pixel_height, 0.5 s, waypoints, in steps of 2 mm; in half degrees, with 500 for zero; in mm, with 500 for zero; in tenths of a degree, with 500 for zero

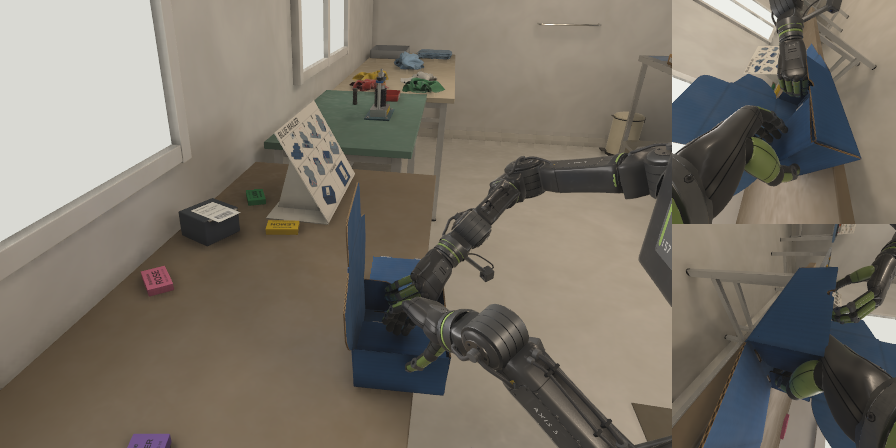R 127 605 844, -75 64 17, -18 5 -98, 0, tips 12 34 124, 22 47 124, 3 46 124, -13 47 122, -28 49 109. L 121 549 647, -44 86 24, 8 30 -95, 53, tips 15 -14 124, 22 -82 125, 4 -80 125, -12 -80 122, -28 -83 109. Base. Camera 1435, 0 44 90, 100 0 0

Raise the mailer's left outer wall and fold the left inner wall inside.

R396307412501500502500t500528488i497482490m502491494r500501500l500500500 L404346442500502502499t500500500i499503501m500501500r500500500l500501500 B500500500
